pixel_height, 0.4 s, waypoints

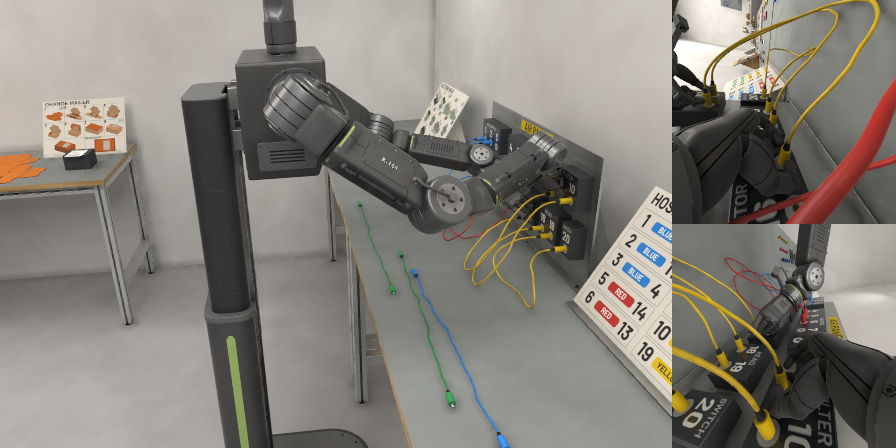R 493 474 1276, 61 78 16, -17 -7 98, 15, tips 15 20 91, 15 58 92, 6 37 57, -8 34 51, -17 33 45. L 478 597 1423, 63 77 -2, -6 7 100, 14, tips 14 -20 91, 14 -58 92, 6 -36 58, -8 -35 50, -18 -33 46. Base. Camera 687, -2 38 92, 100 5 0

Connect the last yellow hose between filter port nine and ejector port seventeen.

R551190223499501501498t500501500i499499499m500500504r500500503l499499509 L521214104500500501499t500500500i500500500m500500504r500500504l501500507 B500500500
